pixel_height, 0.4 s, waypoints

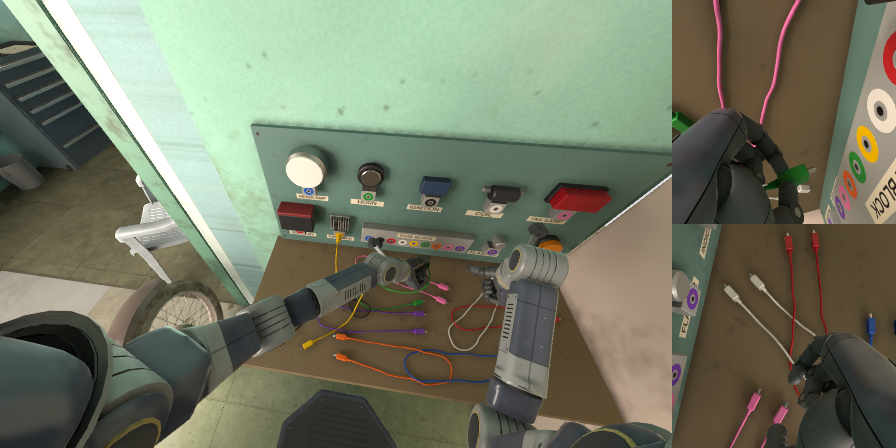R 381 596 317, -35 76 54, 77 56 -29, 25, tips 17 19 106, 16 75 108, 7 43 74, -10 41 66, -21 39 59. L 295 666 404, 92 3 40, 1 -100 7, 2, tips 19 -34 107, 18 -57 110, 7 -45 63, -10 -42 56, -22 -41 51. Base. Camera 758, 0 76 65, 100 0 0

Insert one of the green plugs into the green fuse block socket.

R476276162500500500501t499499501i500501500m500500499r500500500l500500499 L428259095504500499498t502474478i509534468m500501501r500501500l500500500 B500500500
